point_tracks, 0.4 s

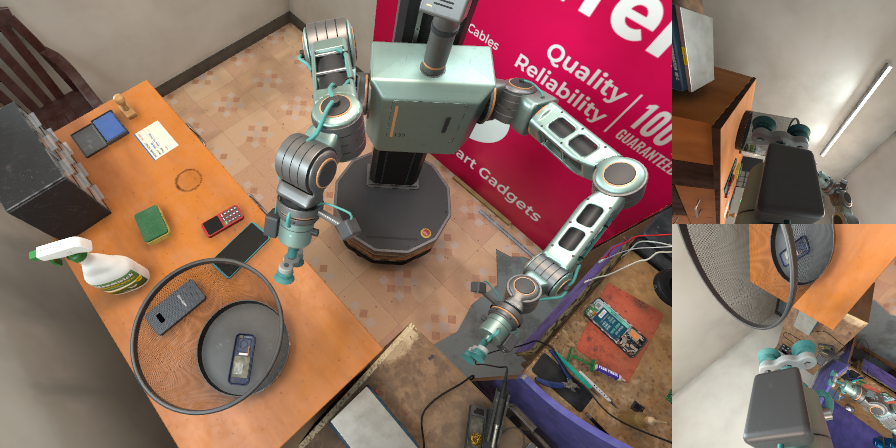R -77 75 616, -19 84 51, 25 -46 85, 40. L 281 277 768, -70 64 -32, 5 -40 -91, 40. Camera 1821, -1 -41 -91
0: (298.8, 205.9, 0.555)
1: (282.0, 279.0, 0.591)
2: (294.9, 258.4, 0.642)
10: (503.6, 315.7, 0.806)
11: (477.0, 356.4, 0.740)
12: (465.8, 358.5, 0.795)

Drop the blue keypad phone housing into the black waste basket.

done
